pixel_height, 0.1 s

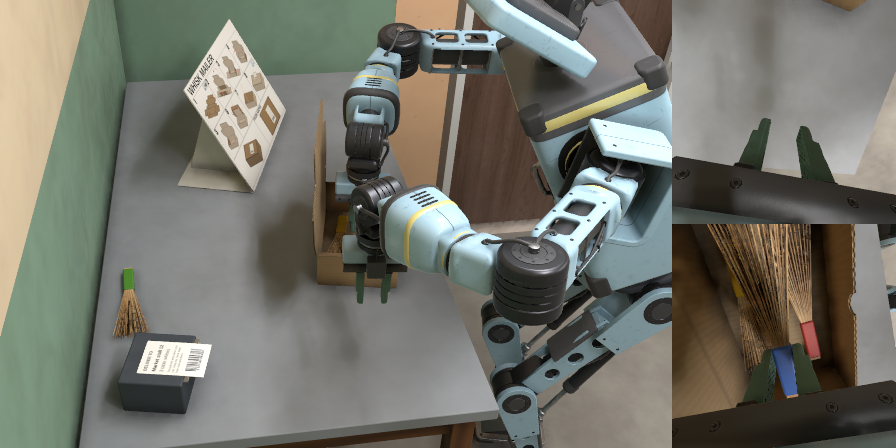R 76 973 1294, 1 100 -1, 100 -1 -4, 21. L 88 930 1028, 0 100 0, 100 0 3, 32. Base. Camera 1062, 1 60 80, 100 -2 0

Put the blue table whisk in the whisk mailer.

R358239048500501500495 L371294133500500500500 B500500500
